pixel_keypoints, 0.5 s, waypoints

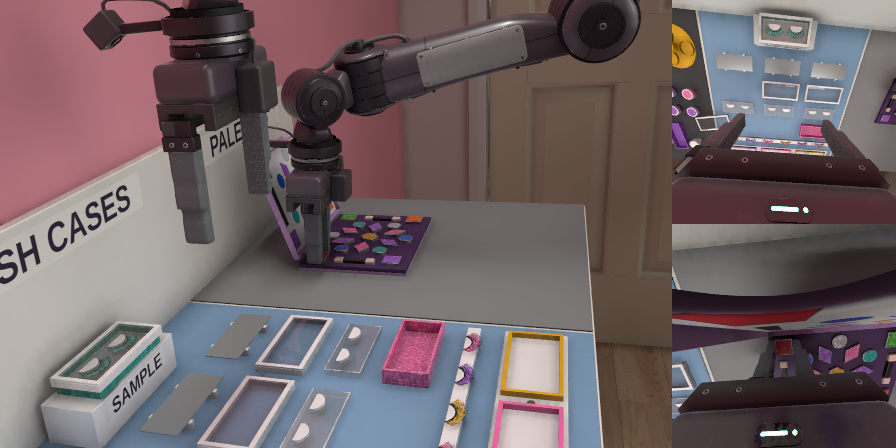R -24 35 975, 2 93 36, 28 -35 89, 23. L -87 -19 596, 7 93 35, 29 -35 89, 110. Base. Camera 391, -7 -94 -35

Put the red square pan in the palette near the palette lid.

R480411499475549493487525506 L377247500425431500360506500 B500500500
